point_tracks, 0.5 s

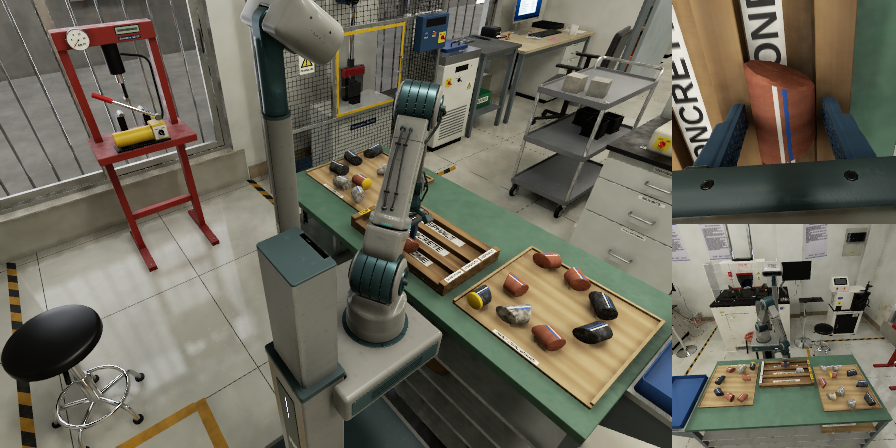R 230 55 1309, 2 80 61, -81 37 -46, 60. Base. Camera 886, -1 -80 -60
0: (407.4, 210.1, 1.236)
1: (412.6, 234.9, 1.327)
2: (395.1, 244.2, 1.290)
base: (0.000, 0.000, 0.000)

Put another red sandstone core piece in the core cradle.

0: (408.3, 204.5, 1.222)
1: (413.4, 229.8, 1.314)
2: (395.8, 239.1, 1.277)
